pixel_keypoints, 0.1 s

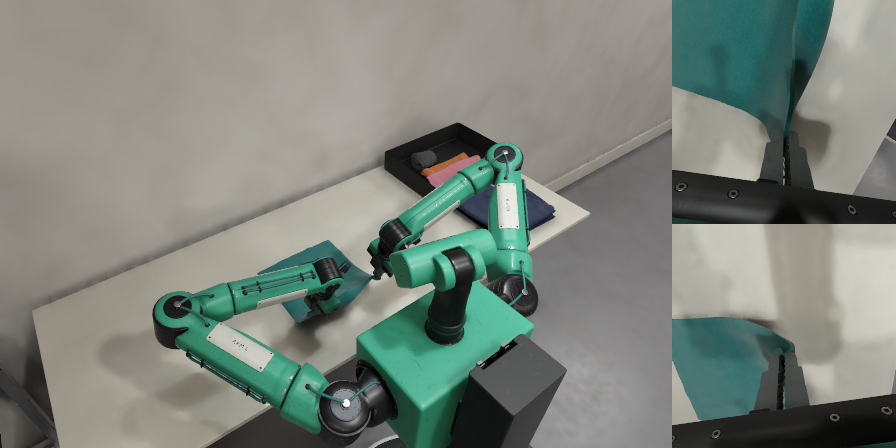R 131 152 1462, -16 58 80, 59 70 -39, 4. L -57 246 1361, -16 57 81, 60 71 -38, 3. Base. Camera 2039, -3 -76 -65

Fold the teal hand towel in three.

R546535507537566503540571505 L481590509480628504474616508 B500500500
